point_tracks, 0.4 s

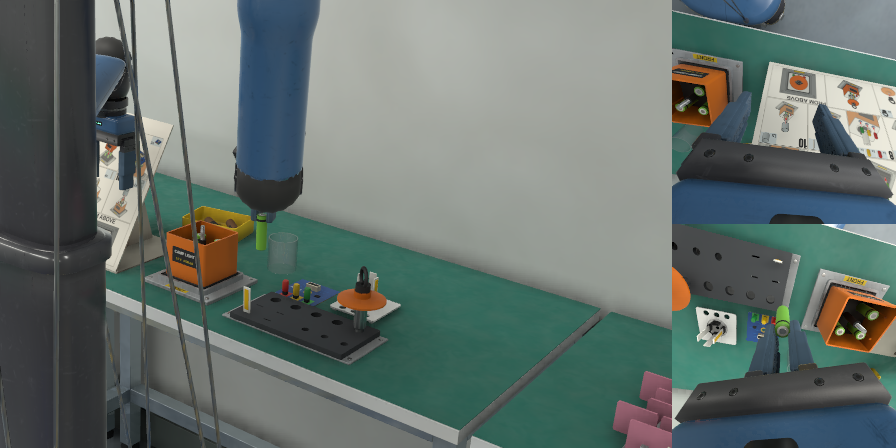R -127 -19 1761, -6 94 34, -98 -13 17, 17. L -423 -87 1868, -7 94 34, -82 -25 51, 79. Base. Camera 765, 7 -94 -34
0: (265.2, 146.3, 1.720)
1: (272.7, 213.6, 1.757)
2: (252.4, 211.0, 1.764)
10: (107.9, 113.2, 1.827)
11: (89.4, 170.0, 1.894)
12: (127.1, 182.2, 1.843)
base: (0.000, 0.000, 0.000)

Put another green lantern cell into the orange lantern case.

0: (218.4, 129.2, 1.752)
1: (223.9, 194.5, 1.795)
2: (208.2, 193.9, 1.792)
10: (107.7, 113.2, 1.827)
11: (89.3, 170.0, 1.894)
12: (127.0, 182.2, 1.843)
